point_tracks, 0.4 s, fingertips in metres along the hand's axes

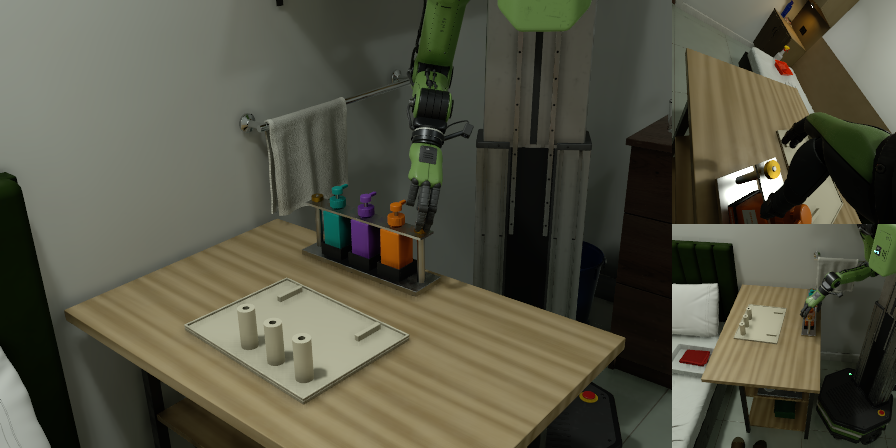R 171 -18 1495, -17 90 40, -5 40 -92, 87, tips 16 -5 124, 23 96 126, 6 98 125, -10 40 66. Base. Camera 1505, -5 -92 -40
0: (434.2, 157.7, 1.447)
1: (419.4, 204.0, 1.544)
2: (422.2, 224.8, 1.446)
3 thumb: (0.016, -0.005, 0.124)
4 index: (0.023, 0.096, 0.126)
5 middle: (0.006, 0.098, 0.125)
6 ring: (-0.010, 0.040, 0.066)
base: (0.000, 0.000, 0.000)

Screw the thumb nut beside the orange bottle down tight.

0: (433.8, 159.7, 1.448)
1: (419.4, 209.1, 1.528)
2: (421.2, 223.0, 1.463)
3 thumb: (0.015, 0.016, 0.124)
4 index: (0.023, 0.079, 0.125)
5 middle: (0.006, 0.080, 0.125)
